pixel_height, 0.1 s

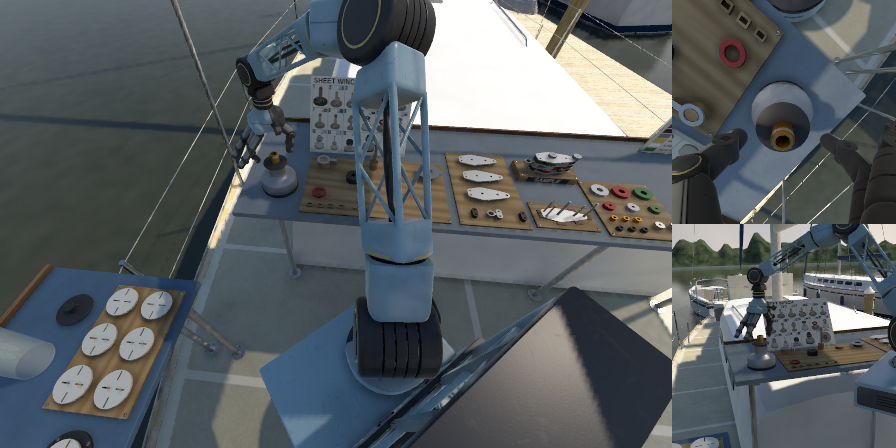R -224 615 794, -2 100 0, -87 -2 -49, 96, tips 0 -61 176, 30 124 158, 0 59 178, -30 123 158. Base. Camera 770, 0 79 61, 100 0 0

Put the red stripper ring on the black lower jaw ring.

R275149167500500500483t500510500i500501499m500490500r500501499 B500500500
